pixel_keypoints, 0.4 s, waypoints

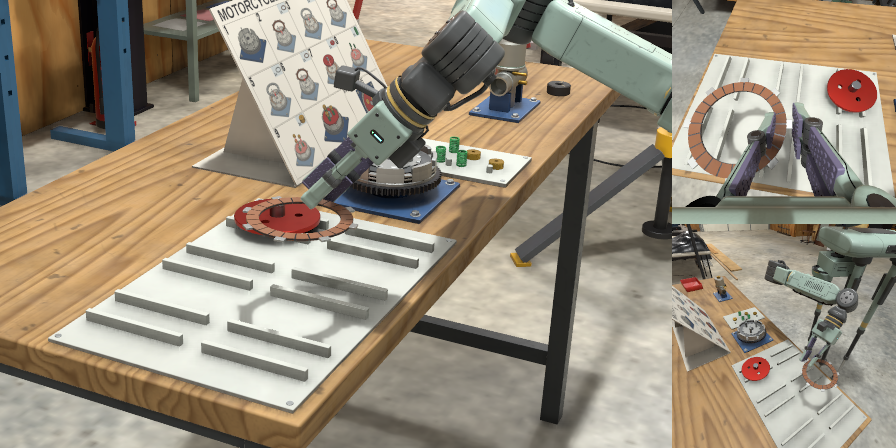R -19 -41 1321, -65 60 48, 31 -37 88, 21. Base. Camera 626, 2 -92 -40

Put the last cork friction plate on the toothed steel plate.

R581304597518395603524388588 B500500500
